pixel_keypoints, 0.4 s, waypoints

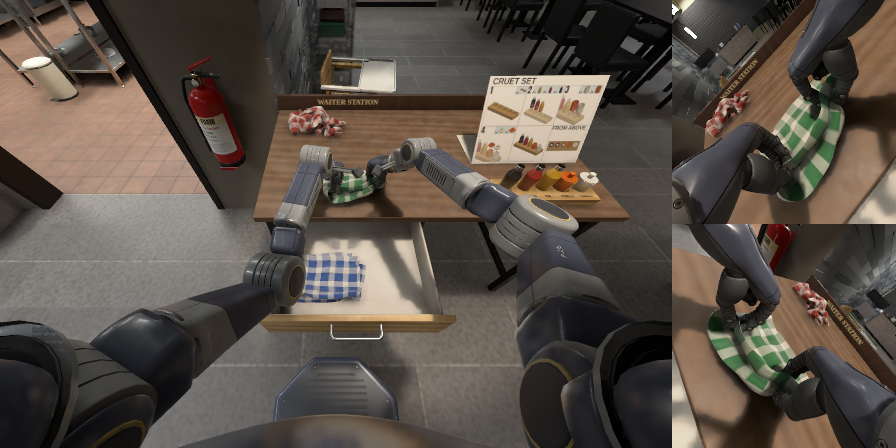R 134 -134 827, 0 58 81, -52 -69 50, 1, tips 18 39 123, 23 57 124, 9 54 125, -10 42 57, -22 42 51. L -1 -121 820, 0 58 81, -29 78 -56, 0, tips 14 -40 124, 22 -55 124, 5 -52 124, -10 -41 57, -22 -41 51. Base. Head 0 54. Camera 1451, 0 -58 -81

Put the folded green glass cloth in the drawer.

R543393489540438492537434486t502532484i497486494m496485491r500502499l500500500 L499398489498444489500439490t505467482i499513494m500515492r500498499l500499499
